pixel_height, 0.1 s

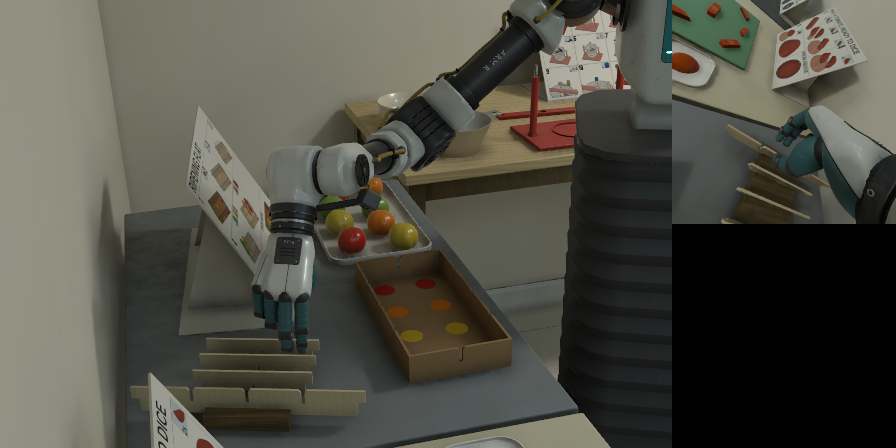R -80 622 996, -5 100 -2, -12 -2 -99, 18, tips 15 30 125, 23 63 126, 6 63 125, -10 40 66, -22 39 60. Base. Camera 749, -2 42 91, 100 5 0

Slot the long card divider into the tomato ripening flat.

R281351111501499502500t499500500i500500500m500500500r500500500l500500501 B500500500
